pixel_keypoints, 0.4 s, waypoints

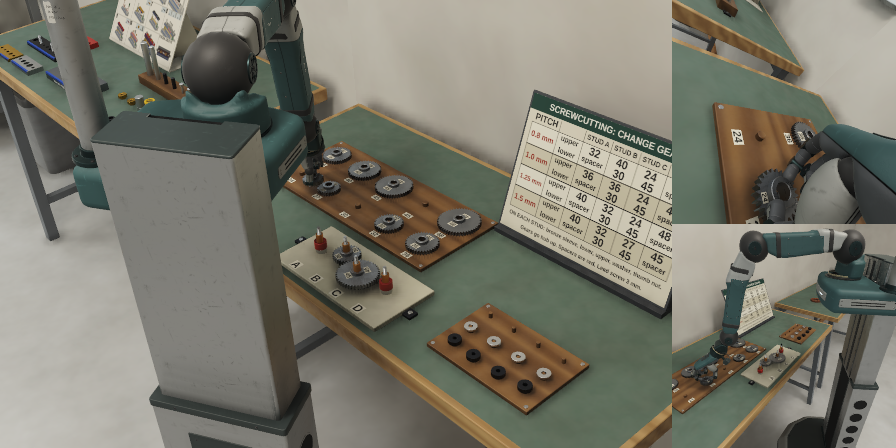R -53 -109 2194, 8 82 57, 18 -57 80, 12, tips 18 27 107, 18 65 108, 6 44 63. Base. Camera 1173, -9 -82 -56

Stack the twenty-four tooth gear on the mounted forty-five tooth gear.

R489399429492471433495463429t501511495i502488494m500500500 B500500500
